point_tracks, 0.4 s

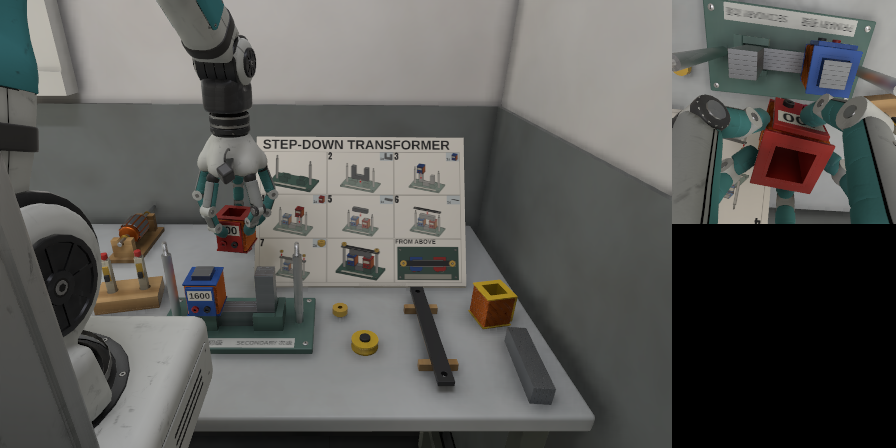R -165 -5 725, -3 90 44, -68 -34 65, 54, tips 0 -33 145, 34 -11 146, 22 29 146, -20 30 146, -29 -11 145. Base. Camera 486, 1 -90 -43
0: (231.2, 150.1, 0.673)
1: (249.0, 227.3, 0.701)
2: (225.2, 212.6, 0.749)
3: (0.000, -0.033, 0.145)
4: (0.034, -0.011, 0.146)
5: (0.022, 0.029, 0.146)
6: (-0.020, 0.030, 0.146)
7: (-0.029, -0.011, 0.145)
base: (0.000, 0.000, 0.000)

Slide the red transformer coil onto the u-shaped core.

0: (258.1, 162.4, 0.625)
1: (276.2, 241.7, 0.662)
2: (248.7, 230.8, 0.692)
3: (0.000, -0.007, 0.131)
4: (-0.006, 0.003, 0.120)
5: (-0.004, -0.006, 0.119)
6: (0.006, -0.004, 0.120)
7: (0.000, 0.010, 0.125)
